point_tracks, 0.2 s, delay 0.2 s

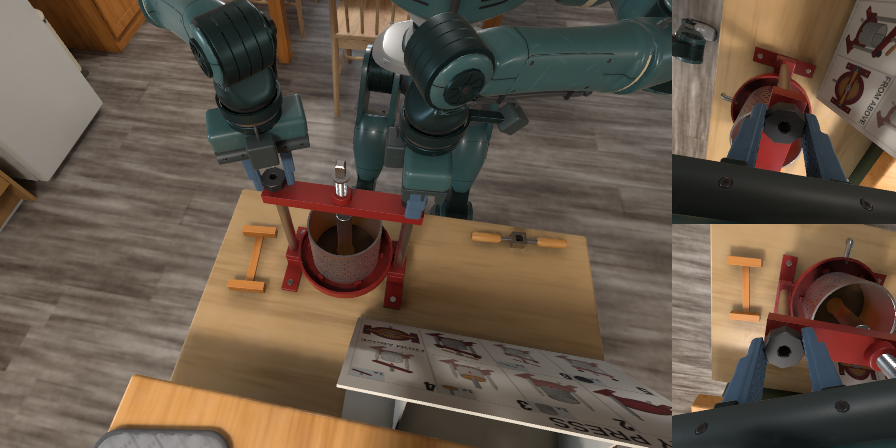R -88 -65 534, 4 49 87, 98 -21 7, 33. L 105 -36 510, 4 50 87, -13 86 -49, 33. Base. Camera 1472, -4 -50 -86
0: (253.5, 113.2, 0.430)
1: (253.8, 180.3, 0.532)
2: (291.4, 172.8, 0.536)
10: (428.8, 133.6, 0.406)
11: (412.6, 213.4, 0.497)
12: (413.8, 180.3, 0.523)
base: (0.000, 0.000, 0.000)

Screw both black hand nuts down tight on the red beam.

0: (254.1, 112.6, 0.430)
1: (266.4, 174.3, 0.537)
2: (279.3, 178.5, 0.532)
10: (428.4, 133.6, 0.406)
11: (408.6, 201.1, 0.506)
12: (417.7, 191.8, 0.513)
